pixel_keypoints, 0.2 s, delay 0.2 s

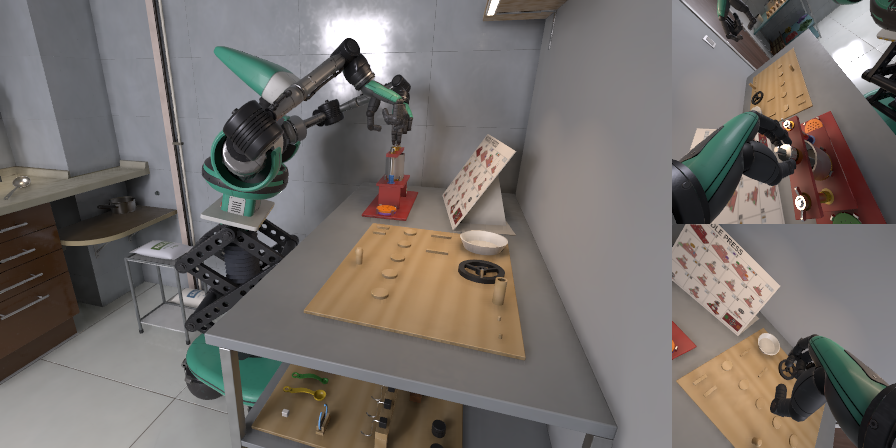R 137 -243 1001, 5 94 34, 100 -4 -6, 17, tips 17 24 106, 17 70 108, 6 43 74, -10 40 66, -21 39 59. L 224 -311 1405, 1 94 35, 11 -35 93, 20, tips 15 -29 124, 23 -65 125, 5 -65 125, -10 -42 56, -22 -42 51. Base. Camera 447, 0 -94 -35

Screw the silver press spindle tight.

R550291500541363501558362500i500499500m500500500l500500500 L560324500558374496558376506t497488497i500506499m500510496r500500500l500500500 B500500500
